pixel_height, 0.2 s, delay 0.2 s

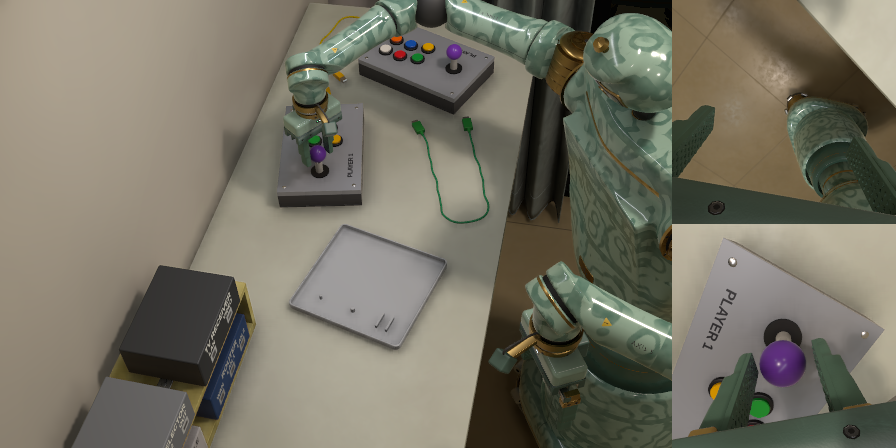R -144 1321 1353, 0 100 -1, -77 -1 -64, 46. L 206 1158 690, 0 100 0, -26 0 97, 110. Base. Camera 1426, -6 75 66, 100 8 0

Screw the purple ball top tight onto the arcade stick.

R316152106501398500500 L545385269 B500500500
